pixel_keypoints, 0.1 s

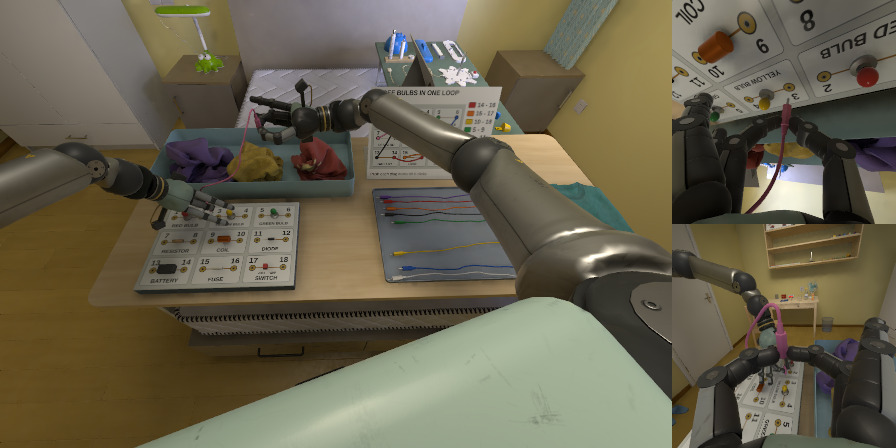R -188 -231 627, -97 19 -16, -25 -78 57, 6, tips 0 -14 129, 23 91 138, 0 10 131, -23 91 138. L -374 -56 757, 31 18 93, -86 -37 35, 4, tips 0 13 144, 23 -84 142, 0 -8 146, -23 -78 145. Base. Head -19 54. Camera 687, 0 -58 -81

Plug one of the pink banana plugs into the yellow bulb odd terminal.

R474357535428369539427362531t500503499i500500500m500494497r500500500 L336457512370472508374475512t500478489i500505502m500533479r500500500 B500500500 E500500
